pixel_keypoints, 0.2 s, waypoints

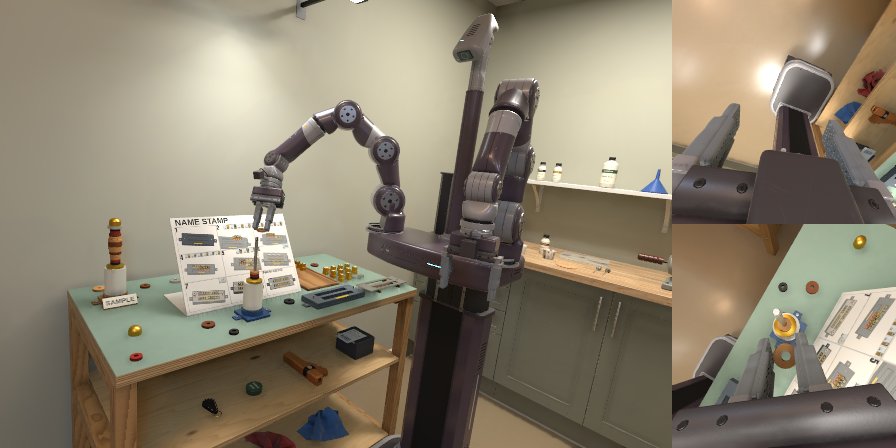R -228 7 1162, -15 93 -33, -99 -12 12, 26. L 291 142 843, -9 98 18, -81 -18 56, 94. Base. Camera 1363, 10 -98 -18

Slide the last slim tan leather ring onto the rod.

R430449485429503482418500478 L637516500
